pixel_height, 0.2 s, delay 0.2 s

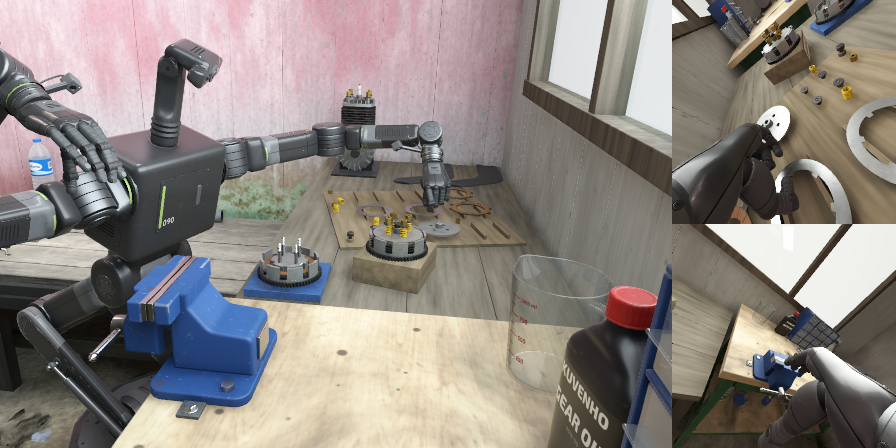R -368 238 821, 30 94 -17, 82 -34 -46, 96, tips 15 -12 123, 21 106 124, 4 106 125, -13 107 122, -28 104 102. L 274 506 1506, 0 100 0, -4 0 100, 17, tips 17 -24 106, 17 -70 108, 7 -43 74, -10 -40 66, -21 -39 60. Base. Camera 541, 1 34 94, 100 -2 0

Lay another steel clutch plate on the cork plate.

R092179303 L427214021500493500499t500500500i500500500m500500499r500500499l500500500 B500500500
